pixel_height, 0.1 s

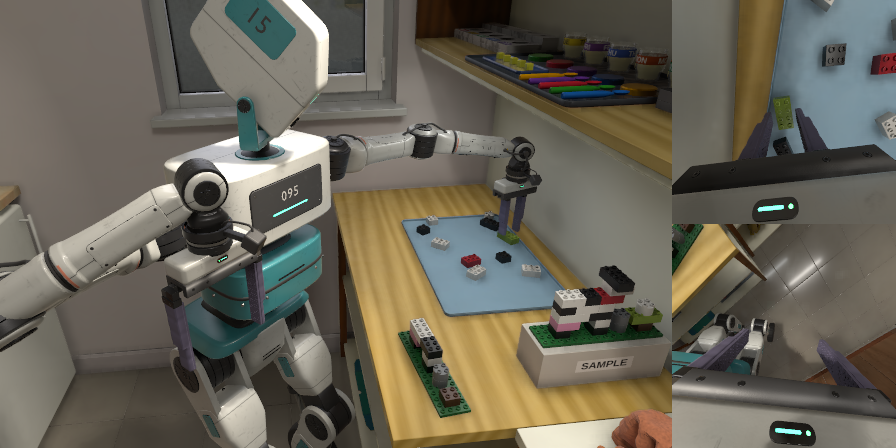R -187 512 627, 0 100 0, -64 0 -77, 128. L 524 731 1391, 0 100 0, -91 0 -42, 43. Base. Camera 775, -1 45 89, 100 2 0

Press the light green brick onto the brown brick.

R224336262 L508232030500499500500 B500500500
